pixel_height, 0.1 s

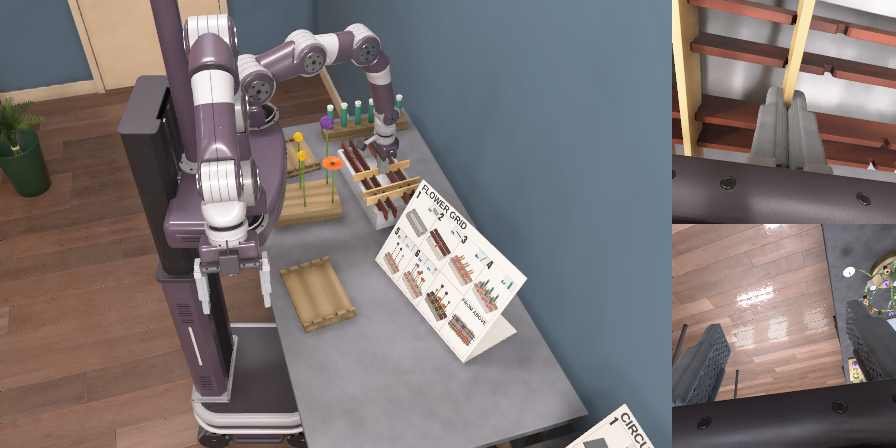R -173 867 642, 5 94 -35, 99 0 14, 94. L 150 1332 1523, -1 100 0, -37 -1 93, 5. Base. Camera 1442, 0 72 69, 100 0 0

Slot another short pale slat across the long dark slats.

R236300575500500500500 L381170099500500500495 B500500500
